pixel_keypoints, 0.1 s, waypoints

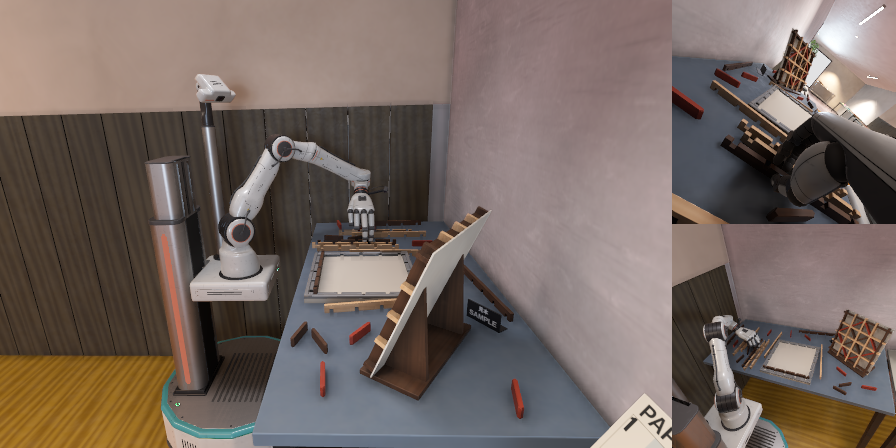R 131 57 1580, 2 100 6, -4 6 -100, 14, tips 22 49 176, 34 84 178, 9 83 177, -14 57 94, -30 56 84. Base. Camera 554, -3 -96 -29

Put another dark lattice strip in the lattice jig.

R530477500530519497530520504t500499500m500499500r500500500l499501499 B500500500
